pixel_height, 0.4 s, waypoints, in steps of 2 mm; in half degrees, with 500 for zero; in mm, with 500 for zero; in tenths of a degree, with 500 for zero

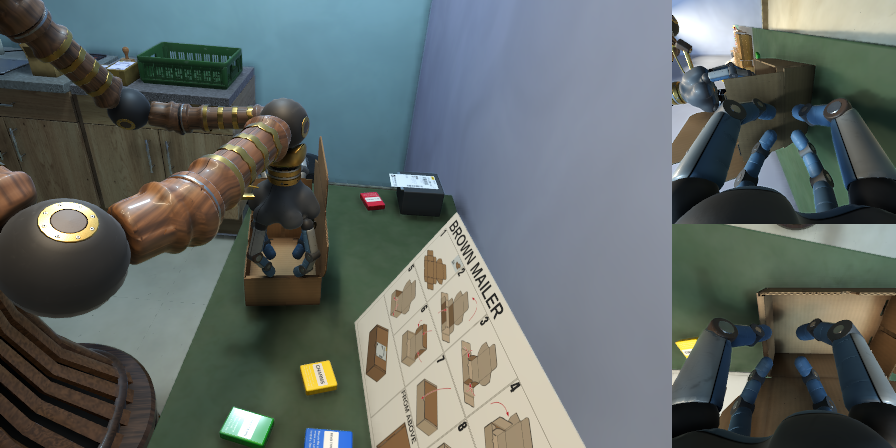R -67 560 705, 0 100 -2, 63 1 77, 56, tips 0 -38 179, 37 0 179, 0 38 179, -39 0 179. L -93 567 956, 9 38 -92, -73 65 20, 40, tips 0 30 179, 29 0 179, 0 -29 179, -30 0 179. Base. Camera 1453, 4 55 83, 100 -6 0

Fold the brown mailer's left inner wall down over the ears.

R283262442502500500507t500493502i500500500m500500500r491504503 L283204445499500500501t500500500i501500500m500500500r499500500 B500501500
